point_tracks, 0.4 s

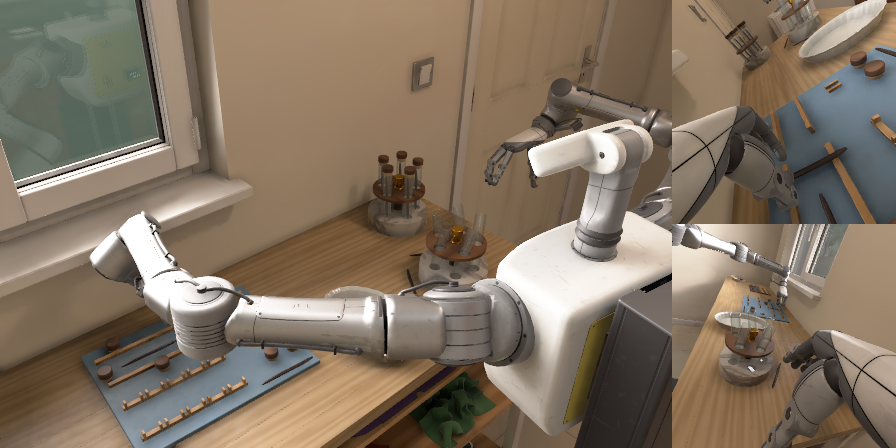R 465 -109 1601, -11 97 20, -97 -6 -23, 104, tips 9 -10 133, 25 112 135, 6 113 135, -11 113 131. L -341 203 1371, 1 85 53, -71 38 -59, 6, tips 17 -34 122, 19 -67 124, 7 -47 80, -10 -44 72. Base. Camera 1799, -1 -84 -54
0: (521.6, 134.6, 1.577)
1: (535.1, 182.7, 1.615)
2: (492.1, 179.1, 1.587)
3: (0.009, -0.010, 0.133)
4: (0.025, 0.112, 0.135)
5: (0.006, 0.113, 0.135)
6: (-0.011, 0.113, 0.131)
10: (173.5, 270.9, 1.307)
11: (176.6, 317.0, 1.363)
12: (186.7, 311.5, 1.379)
13: (0.017, -0.034, 0.122)
14: (0.019, -0.067, 0.124)
15: (0.007, -0.047, 0.080)
16: (-0.010, -0.044, 0.072)
base: (0.000, 0.000, 0.000)

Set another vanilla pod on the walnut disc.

0: (521.6, 134.7, 1.577)
1: (535.0, 182.7, 1.616)
2: (492.1, 179.1, 1.587)
5: (0.007, 0.113, 0.135)
10: (174.7, 276.8, 1.315)
11: (177.8, 322.4, 1.371)
12: (187.8, 316.8, 1.387)
13: (0.017, -0.035, 0.122)
14: (0.019, -0.067, 0.123)
